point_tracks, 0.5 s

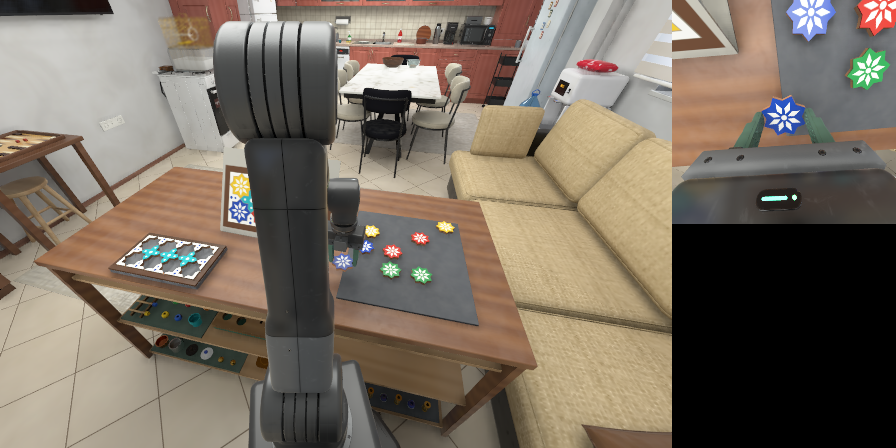R 21 102 744, 0 76 64, 97 15 -18, 58. Base. Camera 633, 0 -77 -64
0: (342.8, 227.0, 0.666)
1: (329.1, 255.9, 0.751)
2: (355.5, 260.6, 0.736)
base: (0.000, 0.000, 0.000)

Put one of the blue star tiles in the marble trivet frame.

0: (296.9, 224.1, 0.673)
1: (289.5, 254.0, 0.755)
2: (311.9, 256.8, 0.746)
